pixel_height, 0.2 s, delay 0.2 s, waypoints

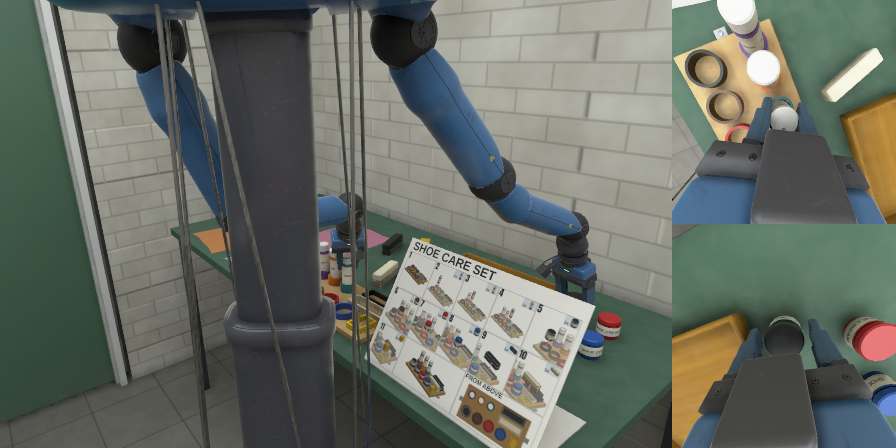R 611 643 1158, 22 97 11, 45 0 -89, 67. L 15 580 1294, -3 90 44, 100 0 9, 35. Base. Camera 680, -1 33 94, 100 3 0

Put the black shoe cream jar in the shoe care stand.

R574299037500499500460 L347263098500501501512 B500499501
